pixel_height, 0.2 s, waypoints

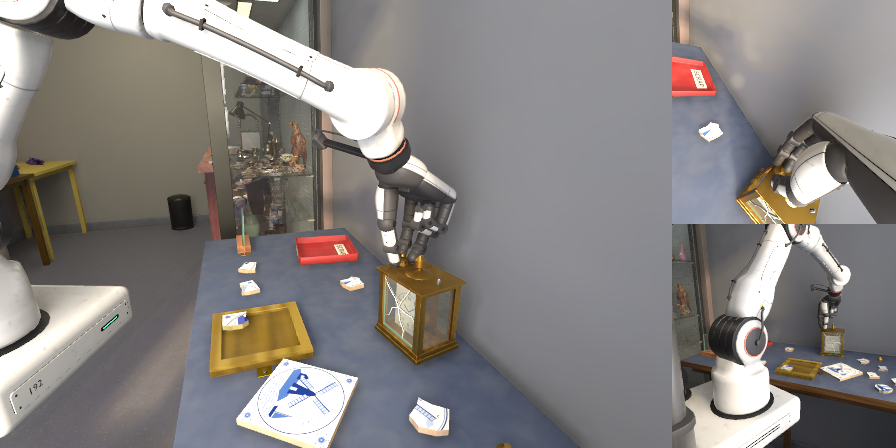R 121 242 598, -1 100 0, 73 1 69, 14, tips 22 47 177, 34 82 178, 8 83 178, -15 61 79, -31 59 72. Base. Camera 398, 0 30 96, 100 1 0

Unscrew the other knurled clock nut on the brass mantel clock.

R401252157501507500501t500500500i500501500m500501500r500501500l501499501
